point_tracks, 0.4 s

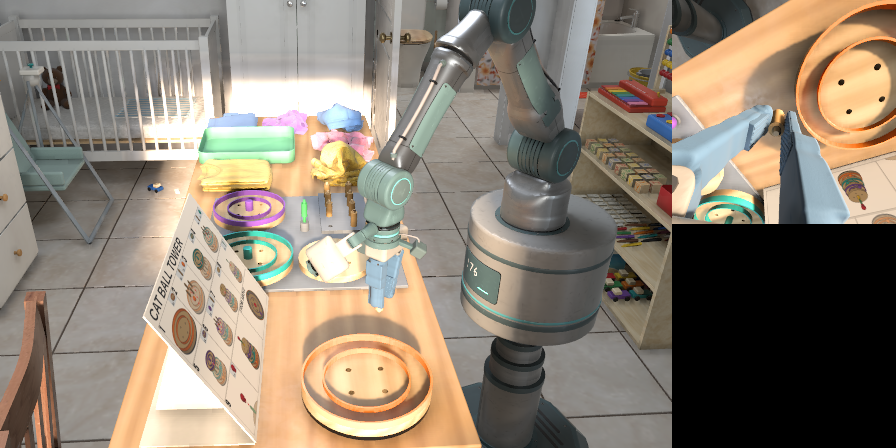R 82 147 1245, -2 87 48, -60 37 -70, 16. Base. Camera 823, 1 -88 -47
0: (380.3, 245.6, 1.187)
1: (381.9, 294.1, 1.257)
2: (371.5, 302.5, 1.232)
base: (0.000, 0.000, 0.000)

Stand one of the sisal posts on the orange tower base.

0: (386.3, 277.2, 1.095)
1: (387.0, 328.6, 1.163)
2: (377.5, 337.1, 1.141)
